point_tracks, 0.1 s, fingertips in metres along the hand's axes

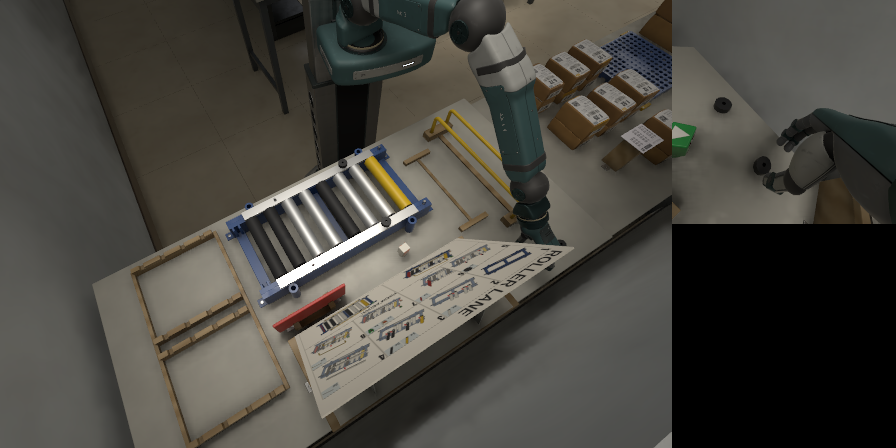R 515 80 883, 3 44 90, 60 71 -37, 44, tips 15 17 124, 24 76 125, 7 76 125. Base. Camera 902, -3 -44 -90
0: (553.0, 234.8, 0.775)
1: (518.1, 244.2, 0.895)
2: (537.6, 262.1, 0.871)
3 thumb: (0.015, 0.017, 0.124)
4 index: (0.024, 0.076, 0.125)
5 middle: (0.007, 0.076, 0.125)
base: (0.000, 0.000, 0.000)

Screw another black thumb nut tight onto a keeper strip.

0: (552.1, 235.2, 0.778)
1: (517.5, 244.5, 0.898)
2: (537.1, 262.5, 0.874)
5 middle: (0.006, 0.077, 0.125)
